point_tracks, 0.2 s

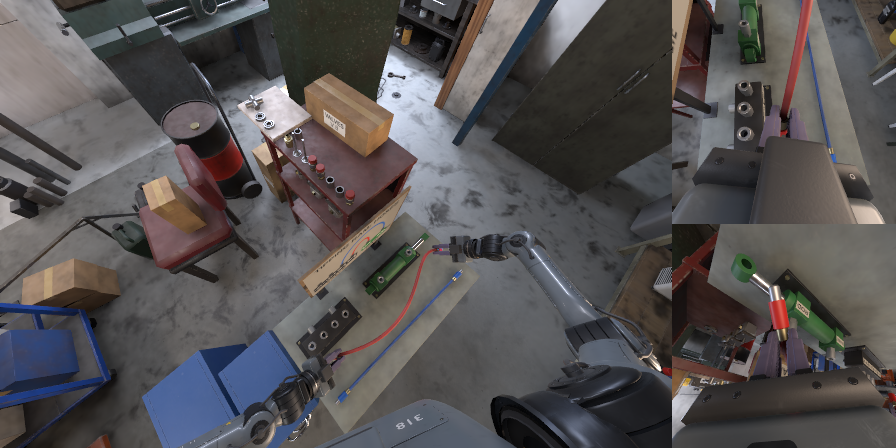R 405 103 897, -52 12 84, 3 99 -13, 14. L 8 429 728, 62 -11 78, 47 85 -25, 14. Base. Camera 1028, 0 -43 -90
0: (466.7, 247.9, 0.796)
1: (435.9, 244.5, 0.899)
2: (436.6, 253.1, 0.895)
10: (311.6, 379.0, 0.634)
11: (339.9, 360.3, 0.724)
12: (335.0, 349.8, 0.732)
base: (0.000, 0.000, 0.000)

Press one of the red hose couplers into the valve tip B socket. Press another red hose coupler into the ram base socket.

0: (465.2, 250.4, 0.790)
1: (433.0, 246.7, 0.887)
2: (432.9, 251.7, 0.884)
10: (310.3, 376.3, 0.641)
11: (338.8, 353.6, 0.727)
12: (335.5, 347.6, 0.732)
